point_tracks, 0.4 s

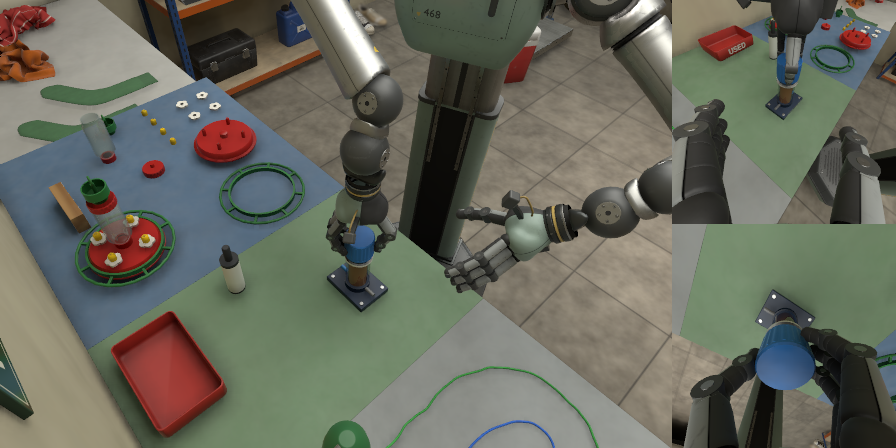R 47 36 905, 1 64 77, -98 -16 15, 51, tips 0 -33 144, 23 27 146, 0 35 147, -23 26 146. L 223 37 830, -80 23 56, 22 -75 63, 126, tips 0 76 145, 23 -74 147, 0 -74 147, -23 -74 147. Base. Camera 862, 0 -65 -76
0: (361.4, 199.2, 0.813)
1: (377.6, 244.6, 0.900)
2: (341.4, 238.7, 0.910)
3: (0.000, -0.033, 0.144)
4: (0.023, 0.027, 0.146)
5: (0.000, 0.035, 0.147)
6: (-0.023, 0.026, 0.146)
10: (531.1, 228.6, 0.763)
11: (463.3, 213.5, 0.876)
12: (458.7, 277.8, 0.784)
13: (0.000, 0.076, 0.145)
14: (0.023, -0.074, 0.147)
15: (0.000, -0.074, 0.147)
16: (-0.023, -0.074, 0.147)
base: (0.000, 0.000, 0.000)

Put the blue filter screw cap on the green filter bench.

0: (361.1, 197.1, 0.810)
1: (372.8, 236.6, 0.906)
2: (345.4, 243.7, 0.896)
3: (0.000, -0.006, 0.136)
4: (0.023, 0.017, 0.143)
5: (0.000, 0.014, 0.142)
6: (-0.023, 0.017, 0.144)
10: (530.9, 228.4, 0.763)
11: (463.2, 213.4, 0.876)
12: (458.5, 277.6, 0.785)
